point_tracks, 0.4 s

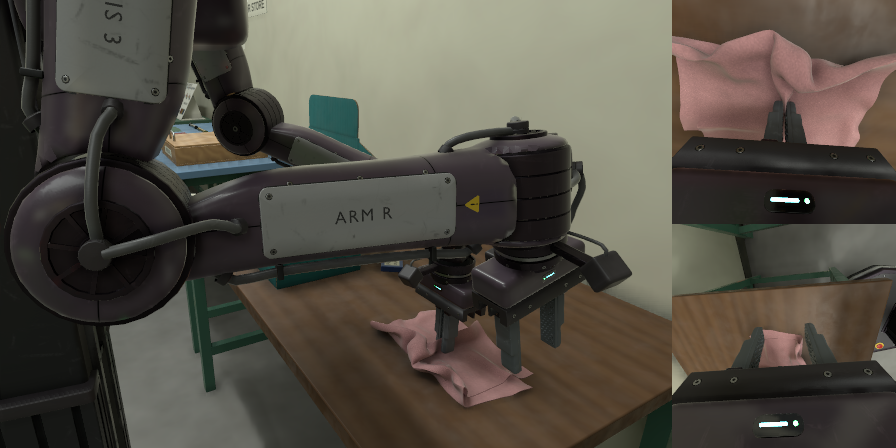R 216 136 504, 21 88 43, -86 37 -34, 50. L 179 195 746, 0 95 33, -48 -28 83, 3. Base. Camera 446, 0 -94 -33
0: (527.0, 253.8, 0.453)
1: (552.4, 331.5, 0.516)
2: (507.0, 360.9, 0.492)
10: (449.7, 275.2, 0.707)
11: (439.3, 338.3, 0.756)
12: (448.9, 345.3, 0.737)
base: (0.000, 0.000, 0.000)

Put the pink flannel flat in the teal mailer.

0: (526.7, 253.6, 0.453)
1: (552.3, 331.4, 0.516)
2: (506.8, 360.7, 0.492)
10: (450.0, 263.6, 0.702)
11: (439.9, 328.1, 0.750)
12: (448.8, 334.3, 0.732)
